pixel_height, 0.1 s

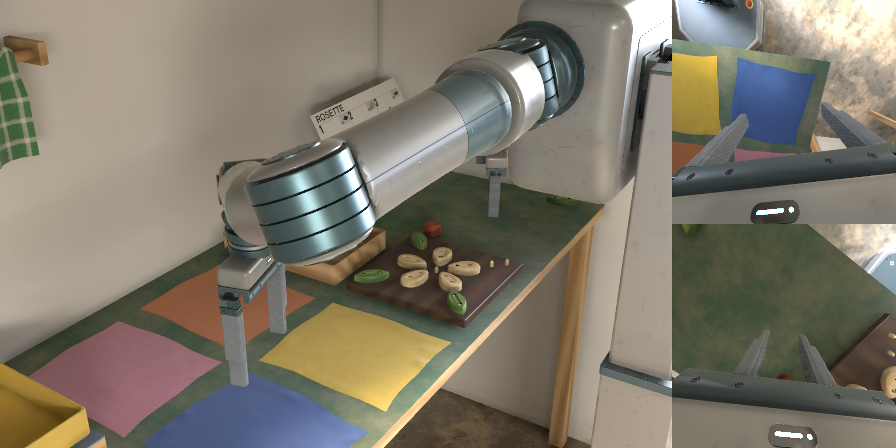R 365 808 1799, 4 99 14, -15 15 -98, 50. L -128 668 990, 0 100 0, -33 0 -94, 128. Base. Camera 890, -1 43 90, 100 2 0

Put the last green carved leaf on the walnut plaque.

R510197082503505500500 L259348222 B500500500
